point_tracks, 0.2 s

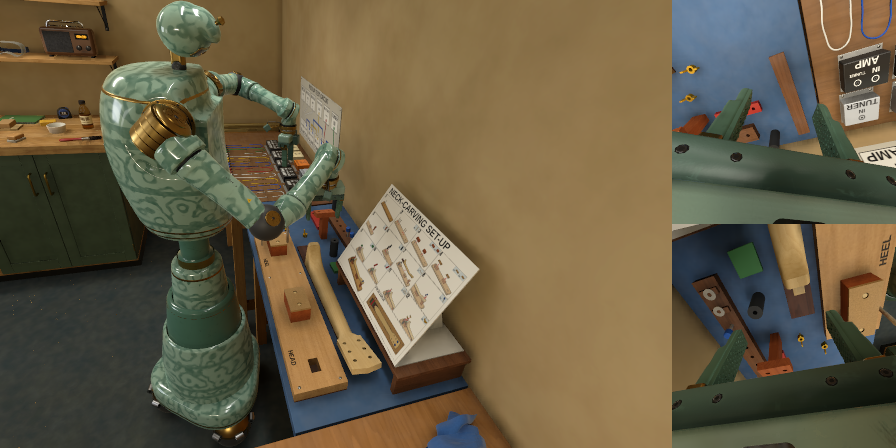R -43 -30 1209, -12 78 62, -96 8 -28, 88. L -202 -266 1544, -8 86 51, 19 -49 85, 68. Base. Camera 1656, 8 -86 -51
0: (325.7, 183.0, 1.135)
1: (337.6, 212.8, 1.224)
2: (305.8, 215.1, 1.194)
10: (287.1, 131.4, 1.482)
11: (289.8, 156.0, 1.581)
12: (283.4, 163.2, 1.506)
base: (0.000, 0.000, 0.000)

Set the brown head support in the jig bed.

0: (326.7, 176.4, 1.182)
1: (338.2, 204.9, 1.274)
2: (307.6, 207.2, 1.244)
10: (287.0, 131.4, 1.483)
11: (289.7, 156.1, 1.581)
12: (283.3, 163.3, 1.506)
